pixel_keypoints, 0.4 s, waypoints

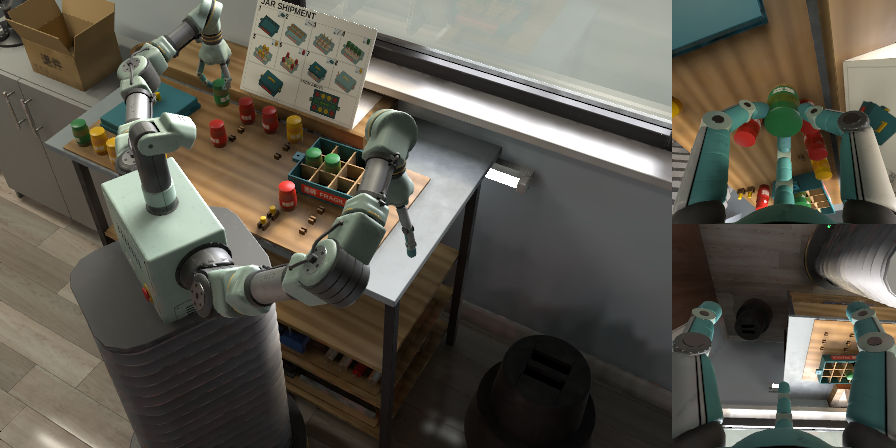R 103 3 1479, 2 70 72, -53 -60 60, 142, tips 0 -82 147, 71 41 147, -71 41 147. L -354 -431 2254, 3 69 72, 35 -68 64, 38, tips 0 26 146, 24 -14 145, -23 -13 146. Base. Camera 2340, -2 -70 -72

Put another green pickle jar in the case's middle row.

R552435500574538500528465500 L402238465410284464403296468t500484494i480511491m520512490 B500500500
